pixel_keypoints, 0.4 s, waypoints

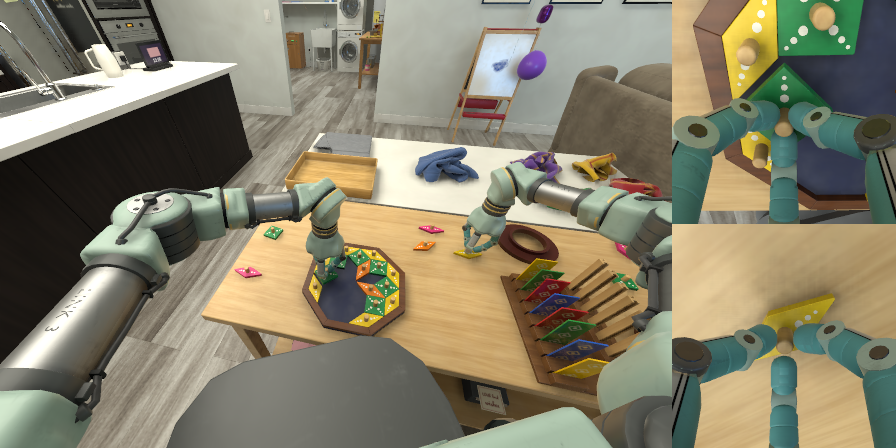R 419 72 721, 0 73 68, 24 66 -71, 14, tips 0 -14 146, 13 8 146, -13 8 146. L -28 125 645, -1 74 67, 96 -19 22, 8, tips 0 12 146, 11 -6 147, -10 -6 146. Base. Head -12 43. Camera 582, 0 -73 -68

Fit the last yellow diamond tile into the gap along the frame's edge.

R649494508630532500634539514t500506500i495497500m504498500 L486527516491569513484572516t500500500i500501500m500501500 B500500500
